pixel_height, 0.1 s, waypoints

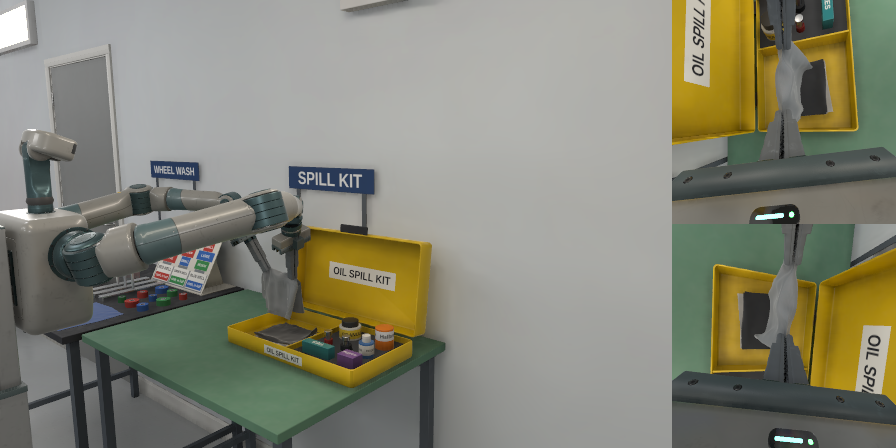R -153 464 1810, -3 94 35, 70 -23 68, 2. L -253 460 1904, 46 88 -9, -57 22 -79, 3. Base. Camera 697, 0 16 99, 100 1 0

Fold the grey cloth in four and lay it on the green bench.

R309277218504501496498 L282269221504498496497 B500500500
